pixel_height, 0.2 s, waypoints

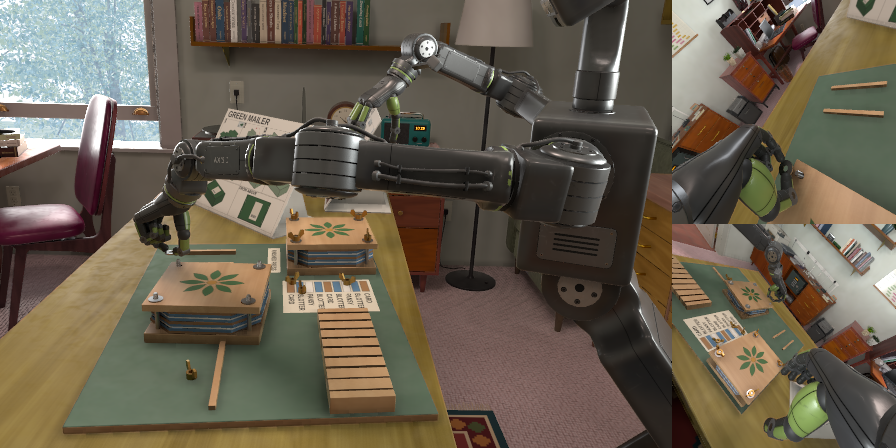R 99 238 1380, 0 100 0, -92 0 -40, 65, tips 15 7 124, 21 87 125, 4 87 125, -13 87 121, -27 90 109. L -295 407 1053, 1 100 1, 82 0 -57, 8, tips 18 -30 107, 18 -62 108, 7 -45 63, -10 -42 56, -22 -42 51. Base. Camera 508, 1 31 95, 100 -2 0

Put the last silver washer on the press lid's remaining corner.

R376137271500500500501t500500500i500500500m500500500r500500500l500500500 L174256099503500499492t500495497i501507497m500500500r500500500l501500501 B500500500
